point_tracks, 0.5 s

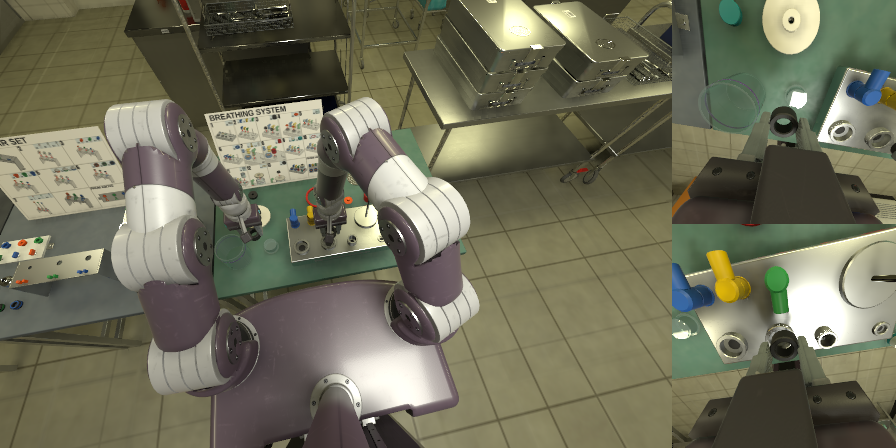R -19 21 855, 0 46 89, 98 -17 9, 38. L -268 25 829, 0 46 89, 98 -18 9, 39. Base. Camera 889, 0 -47 -88
0: (328.6, 211.3, 0.748)
1: (320.7, 230.8, 0.852)
2: (338.0, 227.9, 0.857)
10: (239.5, 212.2, 0.722)
11: (261.0, 229.1, 0.831)
12: (242.6, 232.6, 0.826)
base: (0.000, 0.000, 0.000)

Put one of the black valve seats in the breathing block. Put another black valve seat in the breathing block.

0: (328.2, 215.5, 0.753)
1: (321.6, 234.1, 0.857)
2: (336.0, 231.7, 0.861)
10: (239.6, 212.2, 0.722)
11: (259.6, 229.4, 0.831)
12: (244.2, 232.3, 0.826)
